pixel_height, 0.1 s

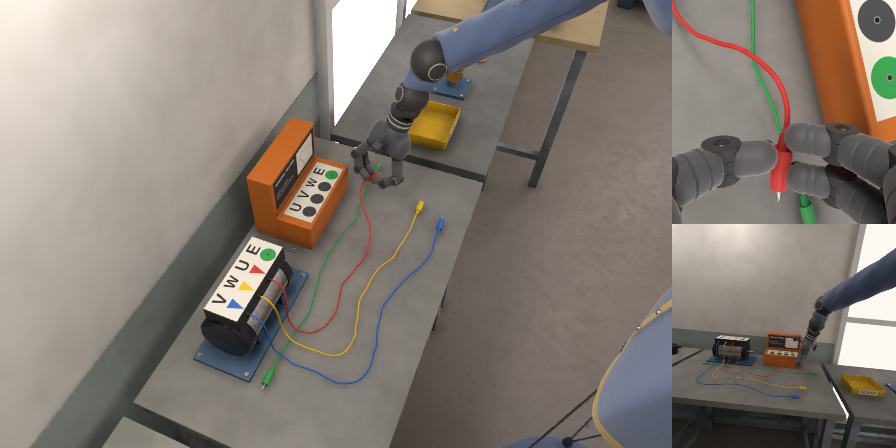R 74 1020 1016, -34 94 -7, -73 -21 65, 5, tips 0 -16 159, 15 10 160, -15 13 160. Camera 1099, -1 76 65, 100 2 0

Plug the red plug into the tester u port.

R358176107488513523495t500510495i500493496m500491496
